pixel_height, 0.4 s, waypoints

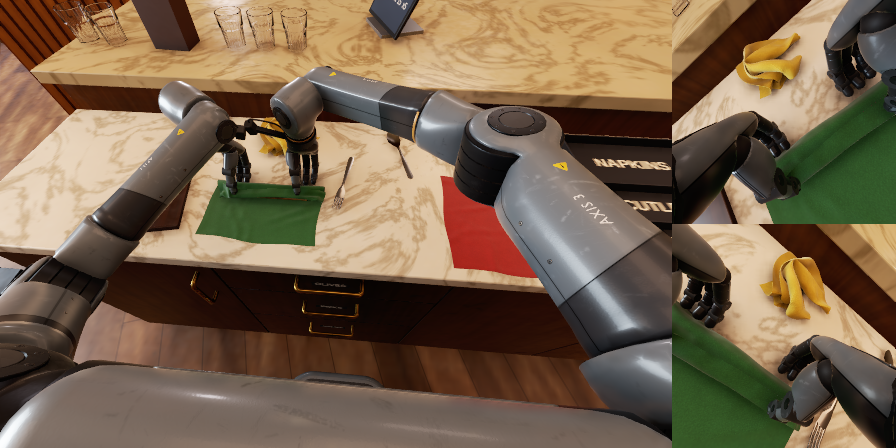R -92 500 461, -5 91 -41, 6 42 91, 41, tips 17 18 124, 26 76 125, 6 76 124, -15 76 121. L -245 500 464, -2 92 -39, -8 -39 -92, 42, tips 17 -17 124, 26 -76 125, 6 -76 124, -15 -76 121. Base. Head 5 56. Camera 529, 0 83 56, 100 0 0

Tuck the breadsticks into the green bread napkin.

R299184026509503504499t500499499i500500500r500500500 L237183026506497494501t500500500i500500500m500500500r500500500 B500500500
